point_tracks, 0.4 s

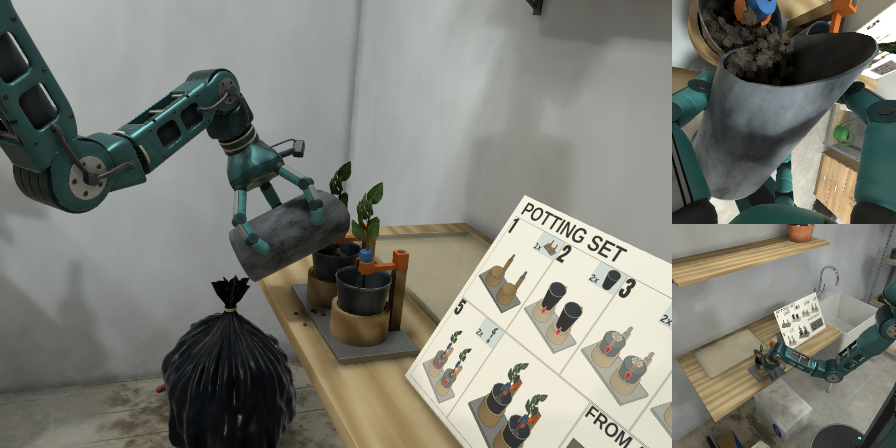R -74 12 995, 48 88 -8, -1 -9 -100, 102, tips 0 -74 150, 46 27 153, -44 25 153. Base. Camera 1367, 7 -94 -32
0: (252.5, 164.5, 1.005)
1: (291.1, 233.8, 1.056)
2: (284.7, 227.6, 0.934)
3: (0.000, -0.074, 0.150)
4: (0.046, 0.027, 0.153)
5: (-0.044, 0.025, 0.153)
base: (0.000, 0.000, 0.000)

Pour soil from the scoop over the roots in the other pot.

0: (241.7, 170.9, 1.013)
1: (289.7, 233.9, 1.053)
2: (276.9, 230.8, 0.946)
3: (0.000, -0.047, 0.152)
4: (0.034, 0.019, 0.151)
5: (-0.034, 0.019, 0.151)
